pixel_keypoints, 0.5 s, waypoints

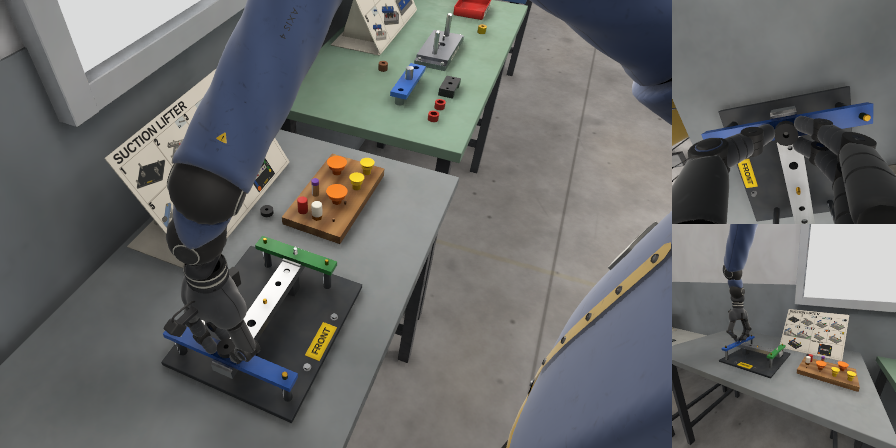R -182 203 857, 0 72 70, -78 -44 44, 24, tips 0 -23 175, 15 23 177, -15 23 176. Base. Camera 856, 0 -71 -71

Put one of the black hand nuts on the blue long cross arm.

R380614501396685506385674495t500517494i500487496m500488496 B500500500
